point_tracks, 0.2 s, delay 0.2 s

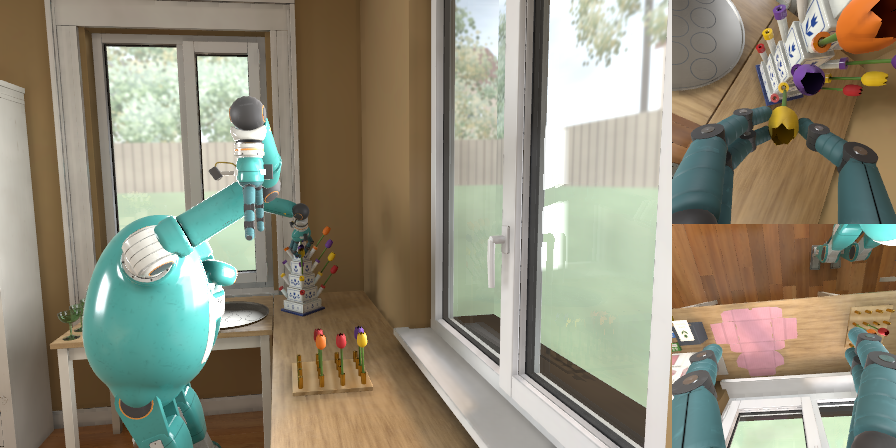R -174 9 915, 2 99 10, -11 -10 99, 126, tips 0 -75 146, 12 74 147, -12 74 147. L -155 127 1986, -3 76 65, 82 -35 45, 23, tips 0 21 145, 12 -20 146, -12 -18 146. Base. Camera 656, -2 -99 -10
0: (249.3, 169.7, 0.903)
1: (248.6, 231.5, 0.843)
2: (254.4, 224.0, 0.988)
3: (0.000, -0.075, 0.146)
4: (0.012, 0.074, 0.147)
5: (-0.012, 0.074, 0.147)
10: (300.3, 231.2, 1.908)
11: (304.8, 249.2, 1.996)
12: (296.8, 252.7, 1.976)
13: (0.000, 0.021, 0.145)
14: (0.012, -0.020, 0.146)
15: (-0.012, -0.018, 0.146)
base: (0.000, 0.000, 0.000)

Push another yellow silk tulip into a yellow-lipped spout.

0: (249.5, 169.8, 0.904)
1: (248.8, 231.6, 0.843)
2: (254.6, 224.1, 0.988)
10: (300.7, 235.8, 1.930)
11: (303.3, 254.3, 2.013)
12: (298.1, 256.5, 2.000)
13: (0.000, 0.006, 0.140)
14: (0.012, -0.008, 0.142)
15: (-0.012, -0.006, 0.142)
